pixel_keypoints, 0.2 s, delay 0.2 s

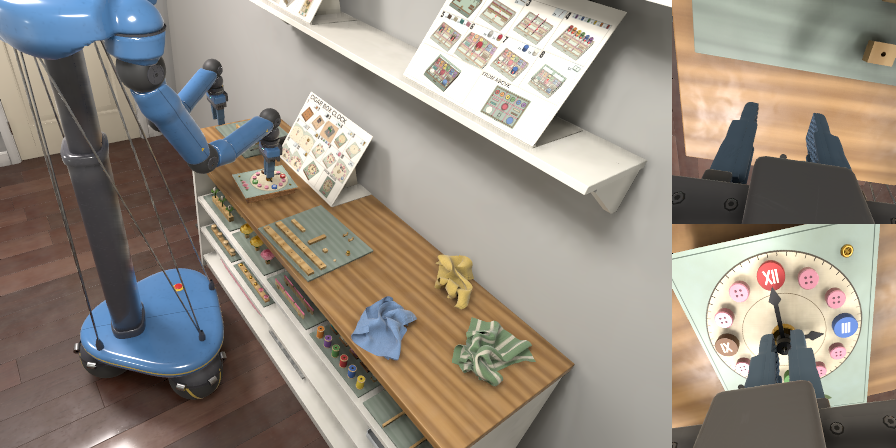R -254 -194 1828, -10 78 62, 45 59 -67, 13. L -500 -447 2050, -5 75 66, 55 58 -61, 44. Base. Camera 1862, 10 -78 -61

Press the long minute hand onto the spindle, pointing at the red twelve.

R433382501432421498433425503 L380303500 B500500500
